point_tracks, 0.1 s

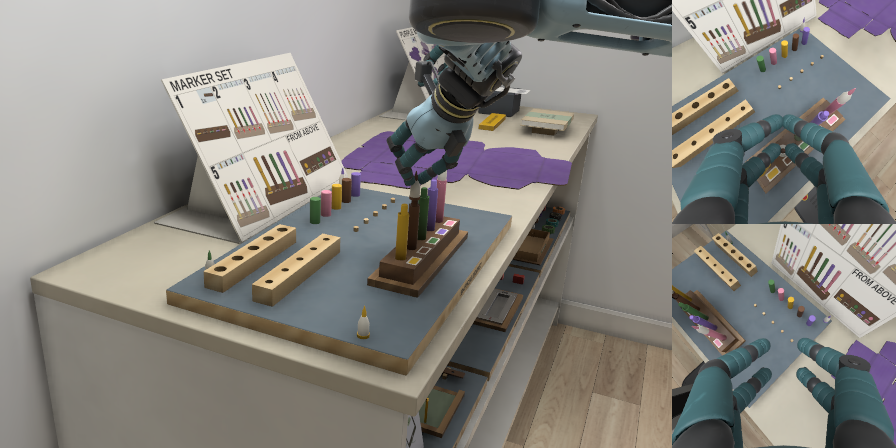R 182 -247 1194, -53 83 14, -32 -36 88, 27, tips 19 -22 131, 19 22 131, -19 22 131, -19 -22 131. L 112 -83 953, -27 50 82, 92 -12 38, 0, tips 19 5 130, 19 -8 130, -19 -11 132, -19 9 132. Base. Camera 456, 3 -93 -37
0: (473.7, 27.6, 1.177)
1: (442.1, 88.2, 1.173)
2: (430.3, 83.6, 1.215)
3: (0.019, -0.022, 0.131)
4: (0.019, 0.022, 0.131)
5: (-0.019, 0.022, 0.131)
6: (-0.019, -0.022, 0.131)
10: (446.5, 112.0, 0.854)
11: (418.5, 164.9, 0.956)
12: (406.4, 166.2, 0.949)
13: (0.019, 0.005, 0.130)
14: (0.019, -0.008, 0.130)
15: (-0.019, -0.011, 0.132)
16: (-0.019, 0.009, 0.132)
base: (0.000, 0.000, 0.000)

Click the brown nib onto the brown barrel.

0: (473.6, 27.6, 1.177)
1: (442.1, 88.2, 1.173)
2: (430.3, 83.6, 1.215)
10: (446.4, 114.7, 0.855)
11: (418.5, 167.3, 0.958)
12: (406.4, 168.6, 0.950)
13: (0.019, 0.004, 0.130)
14: (0.019, -0.005, 0.129)
15: (-0.019, -0.004, 0.129)
16: (-0.019, 0.002, 0.130)
